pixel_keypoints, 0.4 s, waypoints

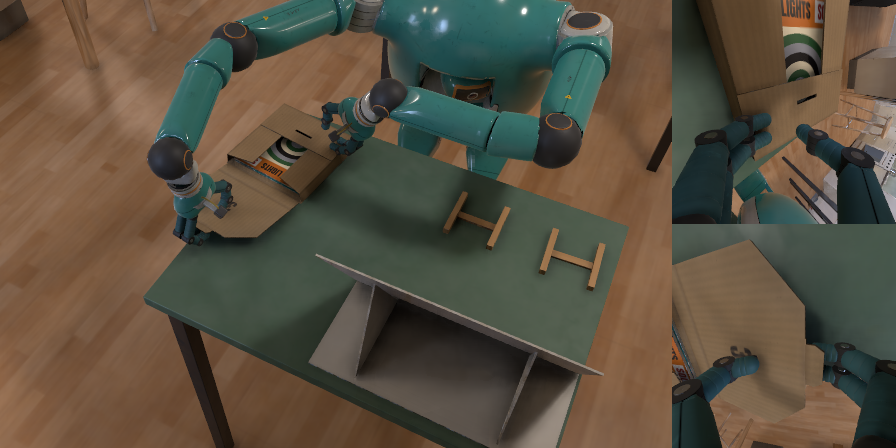R -244 -4 1367, 15 45 88, -57 77 -30, 48, tips 0 -33 129, 12 31 130, -12 32 131. L -7 -191 1467, -44 16 88, -55 -83 -12, 26, tips 0 22 145, 12 -22 147, -12 -21 147. Base. Camera 1075, 0 -63 -78

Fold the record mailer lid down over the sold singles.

R360450505386485503366518501t500500500i500500500m500500499 L523345507489352506506389507t500500500i500483503m500483502 B500500500
